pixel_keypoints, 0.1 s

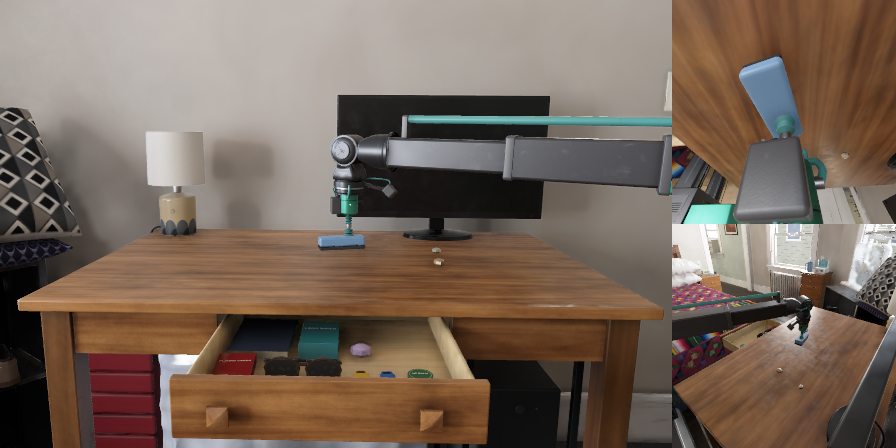R 28 29 1172, -1 99 17, -10 -17 98, 0. Camera 395, 1 -99 -17

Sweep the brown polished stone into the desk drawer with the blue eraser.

R531437526531515526530513525
